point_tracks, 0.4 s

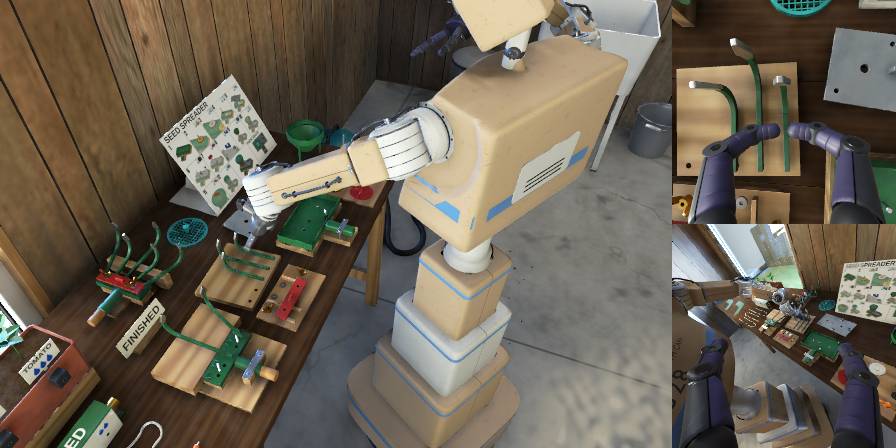R 240 -446 1302, -76 65 -7, -32 -28 90, 126, tips 0 -74 146, 0 74 147. L -248 57 1466, -41 58 71, 30 -64 70, 7, tips 0 12 130, 0 -12 131. Base. Camera 1955, -1 -71 -71
0: (461.9, 22.2, 1.311)
1: (442.0, 50.0, 1.236)
2: (414.5, 51.6, 1.369)
3: (0.000, -0.074, 0.146)
4: (0.000, 0.074, 0.147)
10: (262.5, 218.4, 1.381)
11: (251.8, 239.4, 1.476)
12: (247.9, 245.6, 1.457)
13: (0.000, 0.012, 0.130)
14: (0.000, -0.012, 0.131)
base: (0.000, 0.000, 0.000)

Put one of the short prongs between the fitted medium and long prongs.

0: (461.9, 22.2, 1.311)
1: (442.0, 50.0, 1.237)
2: (414.4, 51.6, 1.369)
10: (259.9, 227.4, 1.409)
11: (249.8, 247.0, 1.504)
12: (245.9, 253.3, 1.485)
14: (0.000, -0.011, 0.131)
